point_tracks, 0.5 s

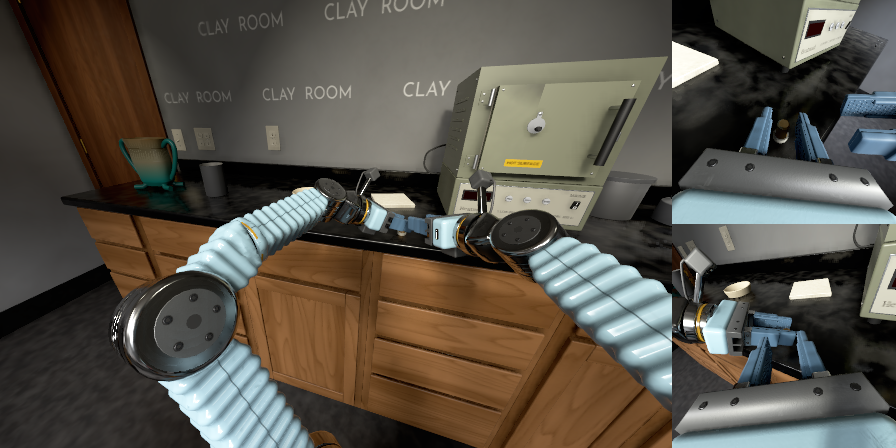R 190 -3 494, -25 -14 96, 96 -11 24, 36. L 172 -2 575, 88 22 43, 33 39 -86, 34. Camera 1173, 0 -91 -42
0: (465.4, 231.0, 0.380)
1: (410.0, 222.8, 0.488)
2: (432.2, 220.0, 0.501)
10: (363.7, 210.9, 0.523)
11: (408.5, 226.3, 0.551)
12: (396.3, 218.2, 0.598)

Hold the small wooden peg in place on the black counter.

0: (458.6, 228.2, 0.395)
1: (406.4, 220.9, 0.503)
2: (428.0, 218.2, 0.516)
10: (344.7, 210.6, 0.506)
11: (392.2, 225.7, 0.534)
12: (380.9, 217.4, 0.580)
